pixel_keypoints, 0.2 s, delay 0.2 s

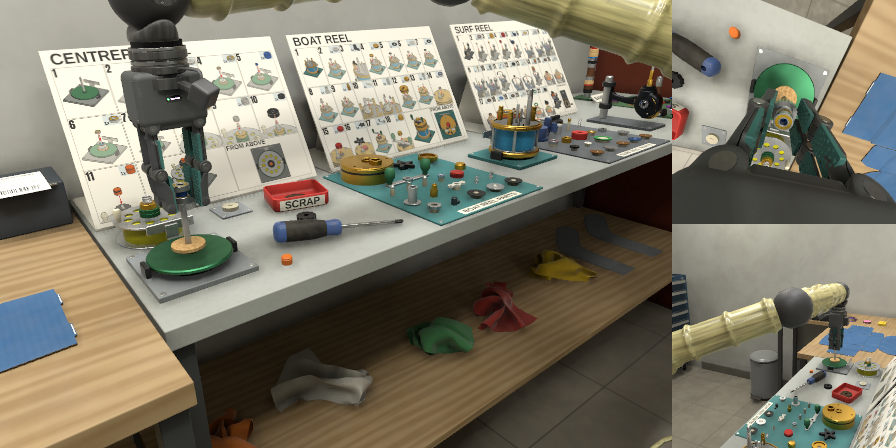R -196 -41 636, 3 92 39, -80 26 -54, 29. Base. Camera 313, -3 -92 -39

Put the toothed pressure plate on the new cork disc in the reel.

R333345520363478514334489523 B500500500
